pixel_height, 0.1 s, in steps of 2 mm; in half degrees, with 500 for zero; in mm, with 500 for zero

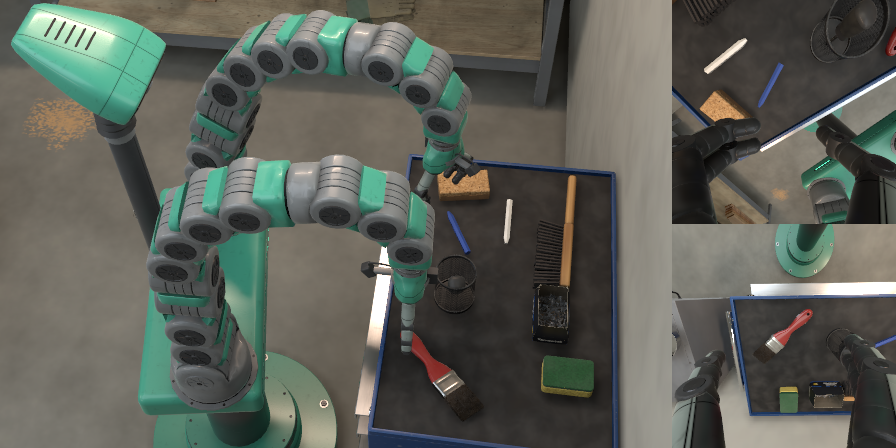R 51 1476 865, 0 100 0, 12 0 99, 126, tips 0 -75 146, 12 74 147, -12 74 147. L 127 1530 1175, -1 100 0, -71 0 -70, 58, tips 0 44 143, 12 -31 132, -12 -31 132. Camera 2661, -4 81 58, 100 5 0

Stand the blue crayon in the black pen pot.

R409309592500500500500 L449199552500517499483t500490488i500509498m500509498
